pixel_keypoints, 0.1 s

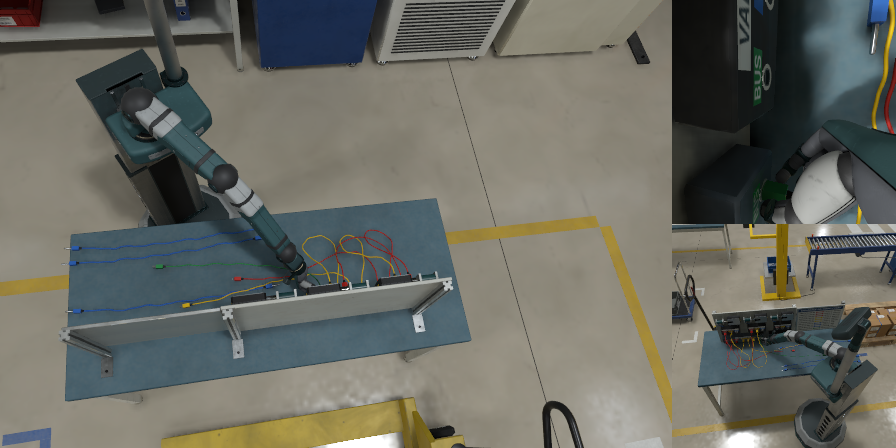R -60 271 1889, 79 60 10, -34 31 89, 12, tips 15 28 124, 15 66 126, 6 44 72. Base. Camera 2802, 11 -37 -92

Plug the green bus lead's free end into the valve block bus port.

R455573500482600497479603502t500500500i500500500m500500502
